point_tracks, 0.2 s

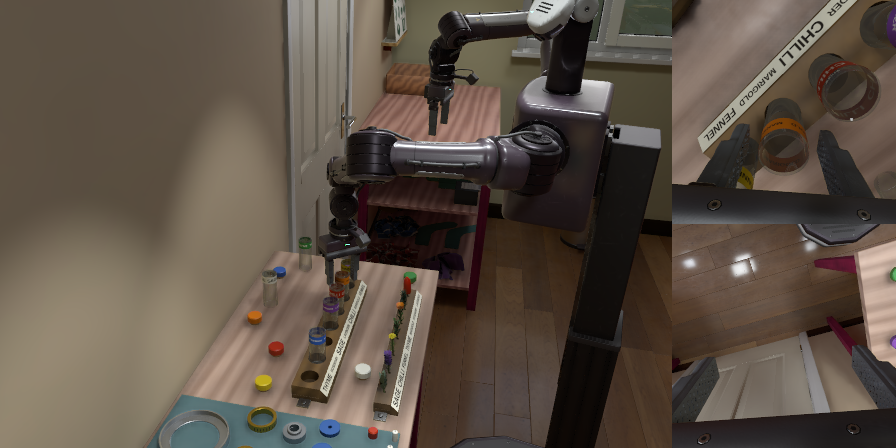R 294 -283 1806, -1 90 44, -41 40 -82, 110. L 15 134 1571, -1 90 45, -89 19 -41, 56. Base. Camera 912, 1 -90 -44
0: (440.9, 82.6, 1.753)
1: (443.5, 118.2, 1.860)
2: (431.0, 130.6, 1.753)
10: (341.8, 234.2, 1.518)
11: (327.5, 280.4, 1.556)
12: (354.3, 273.4, 1.587)
base: (0.000, 0.000, 0.000)

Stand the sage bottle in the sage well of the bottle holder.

10: (342.1, 233.6, 1.517)
11: (327.7, 279.8, 1.555)
12: (354.6, 272.8, 1.586)
